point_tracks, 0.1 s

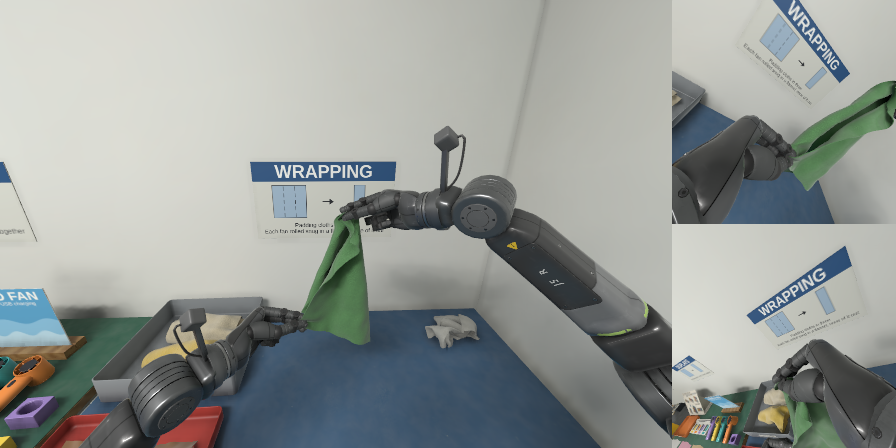R 23 -19 456, -95 27 17, 8 -31 95, 0, tips 11 47 123, 24 50 126, 6 60 124, -10 43 56, -22 41 51. L -70 198 472, 95 8 30, 27 30 -91, 0, tips 16 -45 124, 25 -50 126, 6 -42 123, -10 -43 56, -22 -42 51. Base. Head -3 16. Camera 1431, 0 -95 -31
0: (409.7, 195.4, 0.435)
1: (347.0, 214.7, 0.446)
2: (347.4, 211.9, 0.465)
3: (0.011, 0.047, 0.123)
4: (0.024, 0.050, 0.126)
5: (0.006, 0.060, 0.124)
6: (-0.010, 0.043, 0.056)
7: (-0.022, 0.041, 0.051)
10: (234.8, 325.2, 0.436)
11: (300.3, 325.7, 0.463)
12: (299.0, 318.8, 0.482)
13: (0.016, -0.045, 0.124)
14: (0.025, -0.050, 0.126)
15: (0.006, -0.042, 0.123)
16: (-0.010, -0.043, 0.056)
17: (-0.022, -0.042, 0.051)
base: (0.000, 0.000, 0.000)
head: (-0.052, 0.280)

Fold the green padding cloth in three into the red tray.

0: (409.7, 195.4, 0.435)
1: (347.0, 214.7, 0.446)
2: (347.3, 211.8, 0.465)
3: (0.020, 0.083, 0.103)
4: (0.017, 0.030, 0.115)
5: (0.005, 0.045, 0.116)
7: (-0.021, 0.041, 0.051)
10: (233.9, 327.3, 0.436)
11: (299.4, 327.7, 0.464)
12: (298.1, 320.8, 0.482)
13: (0.020, -0.081, 0.102)
14: (0.017, -0.030, 0.116)
15: (0.004, -0.029, 0.113)
17: (-0.021, -0.042, 0.051)
